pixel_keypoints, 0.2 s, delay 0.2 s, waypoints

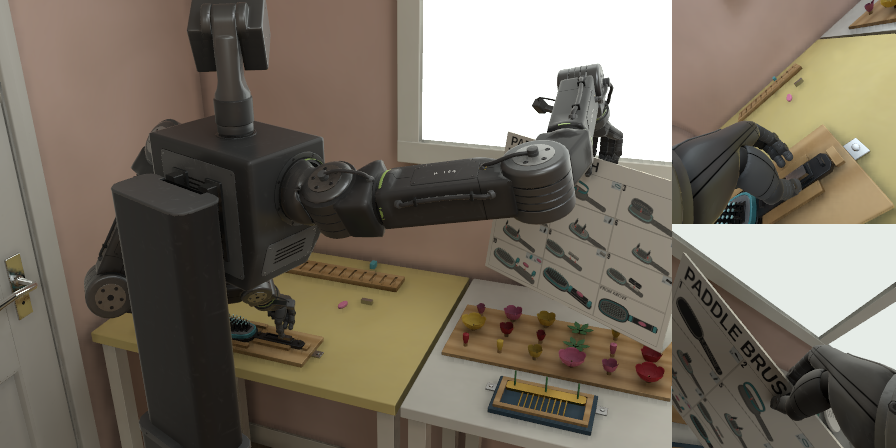R 474 -103 1379, 4 91 40, 68 -32 66, 0, tips 12 30 105, 16 42 105, 4 41 103, -11 38 102, -23 41 92. L -118 244 1717, 7 90 43, -32 42 -85, 23, tips 12 -22 105, 19 -57 106, 5 -57 105, -8 -34 54, -18 -33 49. Base. Camera 1758, -4 -92 -40

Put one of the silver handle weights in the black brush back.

R758321500749418500754413500t500515494i500490496m500499499r501498499l500500500 L443584499444661497453644500t500501500i500500500m500500500r500500500l500500500 B500500500
